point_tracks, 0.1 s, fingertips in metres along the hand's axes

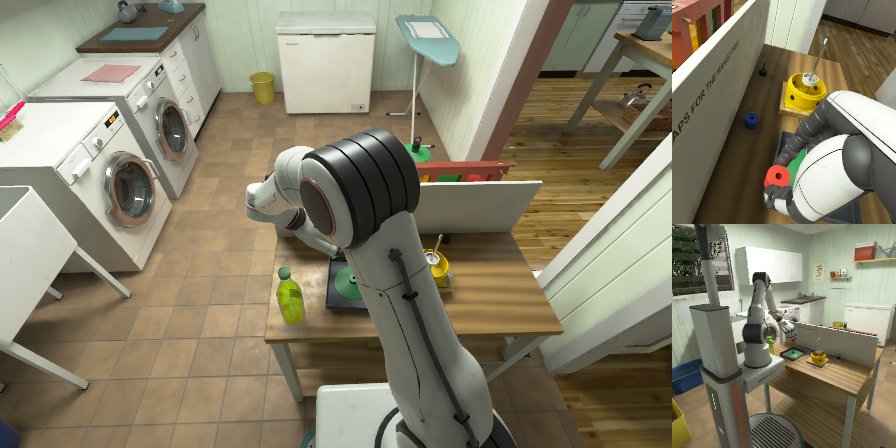R -10 47 909, 5 37 93, 98 15 -12, 13, tips 21 40 177, 22 87 178, 9 63 93, -14 60 83, -31 58 75. Base. Camera 827, 0 -67 -74
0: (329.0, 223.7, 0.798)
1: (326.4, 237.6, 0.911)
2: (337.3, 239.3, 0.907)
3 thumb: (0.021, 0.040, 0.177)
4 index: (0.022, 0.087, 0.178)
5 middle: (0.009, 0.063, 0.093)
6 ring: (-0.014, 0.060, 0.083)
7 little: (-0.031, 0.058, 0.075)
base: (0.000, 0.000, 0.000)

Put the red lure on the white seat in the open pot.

0: (346.0, 220.3, 0.776)
1: (344.2, 235.4, 0.888)
2: (350.9, 236.5, 0.885)
3 thumb: (0.022, 0.048, 0.175)
4 index: (0.023, 0.081, 0.176)
5 middle: (0.009, 0.063, 0.092)
6 ring: (-0.015, 0.060, 0.083)
7 little: (-0.030, 0.058, 0.075)
